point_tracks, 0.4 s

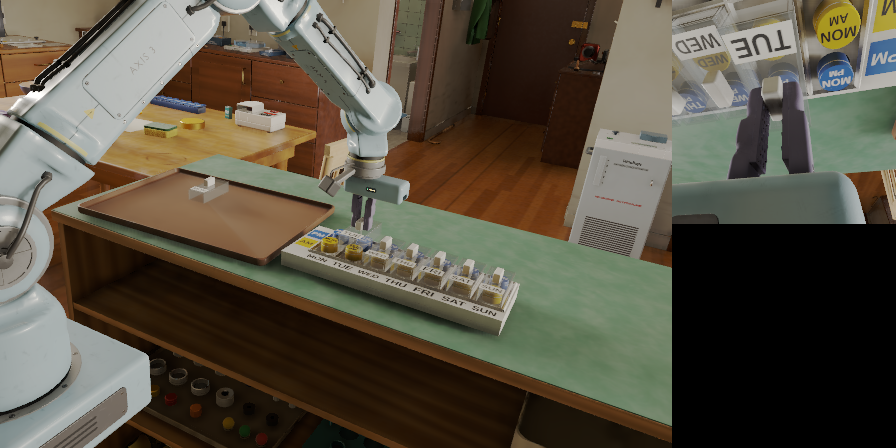R 41 -6 983, -8 91 40, -88 -25 39, 11. Base. Camera 469, 8 -92 -39
0: (365.2, 153.7, 0.936)
1: (366.0, 221.5, 0.977)
2: (350.2, 217.2, 0.989)
base: (0.000, 0.000, 0.000)

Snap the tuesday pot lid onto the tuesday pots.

0: (363.4, 172.3, 0.951)
1: (363.2, 238.0, 0.993)
2: (350.0, 234.2, 1.004)
